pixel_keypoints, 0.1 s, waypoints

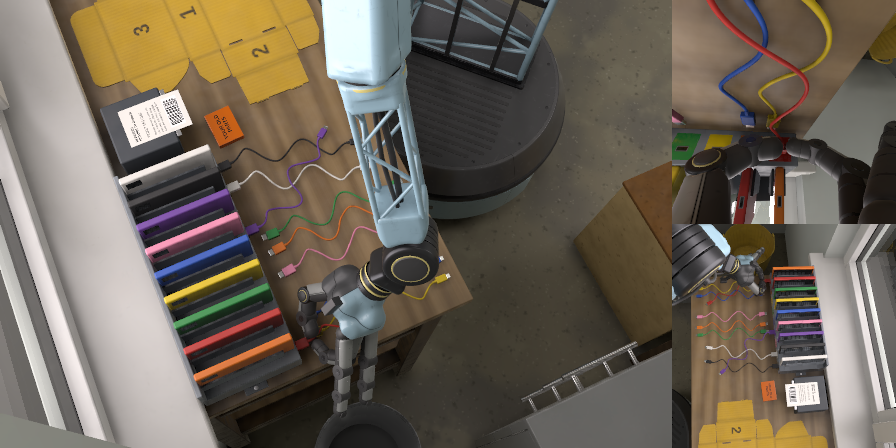R -39 194 1294, -53 58 62, 49 81 -33, 3, tips 0 -14 156, 30 125 157, 0 13 160, -30 125 157. Camera 2052, 0 -34 -94

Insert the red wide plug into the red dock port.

R509621499466666499474687498t500499502i500500500m500499500r500500500
